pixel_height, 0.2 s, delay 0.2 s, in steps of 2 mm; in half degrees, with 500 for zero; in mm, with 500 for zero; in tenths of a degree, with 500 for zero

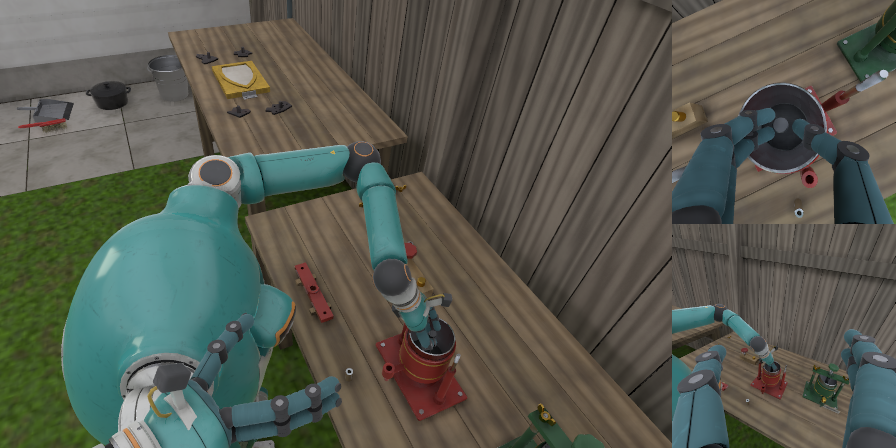R -40 458 257, 72 10 69, 69 -21 -69, 126, tips 0 -75 146, 12 74 147, -12 74 147. L 257 877 560, 50 86 2, -7 7 -99, 19, tips 0 18 145, 12 -18 147, -12 -18 147. Base. Camera 1794, 3 70 72, 100 -5 0

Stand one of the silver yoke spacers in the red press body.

R280356668 L415327473500501514511t500506501i500494500m500495500 B500500500
